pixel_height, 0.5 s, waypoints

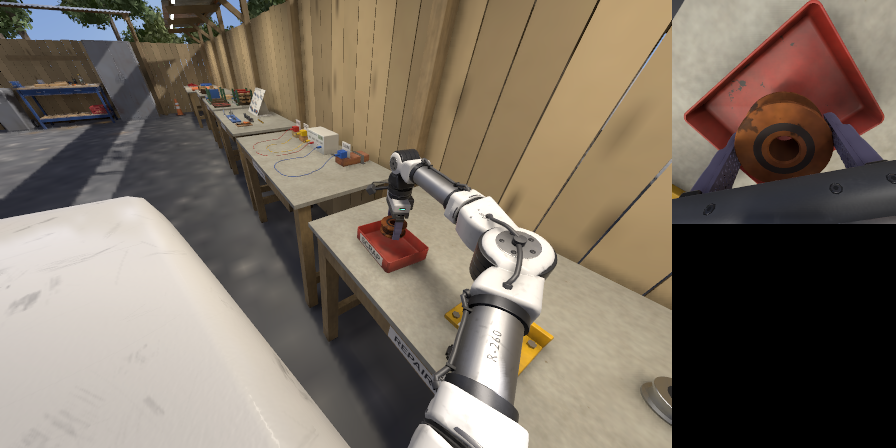R 190 448 594, 1 100 -1, 1 1 100, 84. Base. Camera 538, 0 59 81, 100 0 0

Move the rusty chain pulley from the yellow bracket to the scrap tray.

R390238042500500500490 B500500500
